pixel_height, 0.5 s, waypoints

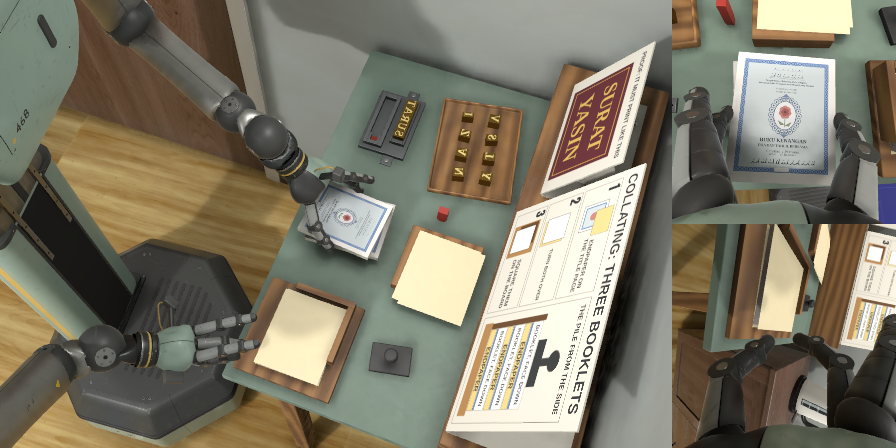R -224 1328 411, 85 51 12, 50 -86 7, 20, tips 0 -20 145, 23 102 129, 0 18 147, -23 102 129. L -36 1356 691, 56 79 -27, -44 0 -90, 115, tips 0 67 146, 23 -87 141, 0 -65 148, -23 -87 141. Base. Camera 1413, -3 90 44, 100 4 0

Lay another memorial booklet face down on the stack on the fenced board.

R236340121512486496527t500486500i500499500m500515500r500500500 L336205115492514496485t500480503i500500500m500532502r500500500 B500500500
